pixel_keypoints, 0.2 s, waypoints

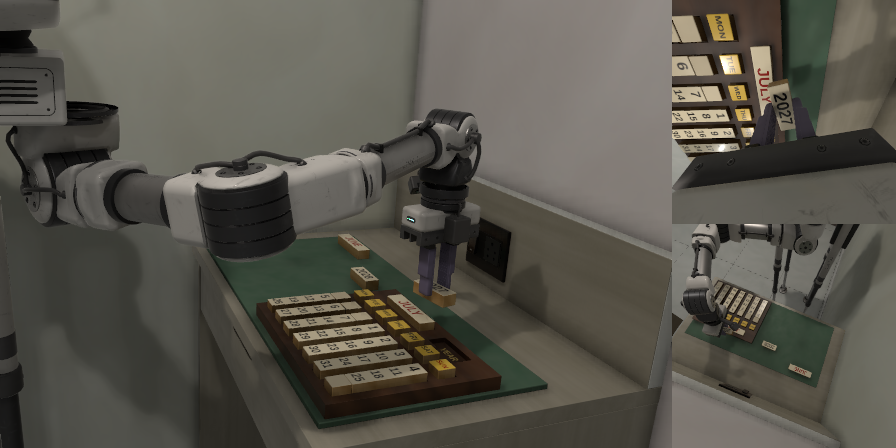R 146 90 995, -5 96 28, 84 -11 53, 24. Camera 437, 5 -96 -28

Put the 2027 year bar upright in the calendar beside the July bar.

R621506411602634417622629411
